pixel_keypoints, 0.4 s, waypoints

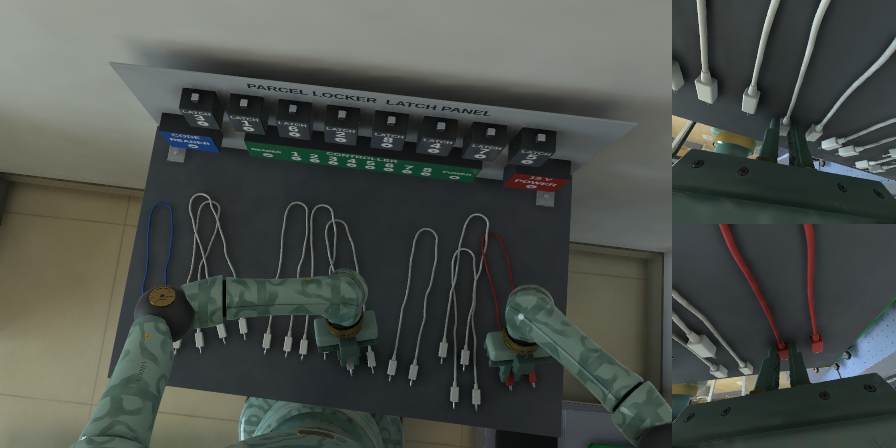R 338 292 1151, 5 69 72, 100 -8 1, 13. L 26 263 1158, 8 68 73, 99 -14 3, 13. Base. Camera 1203, 0 -21 -98

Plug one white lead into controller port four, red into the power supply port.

R683671489666723490676722490 L510648489520698490509701490 B500500500
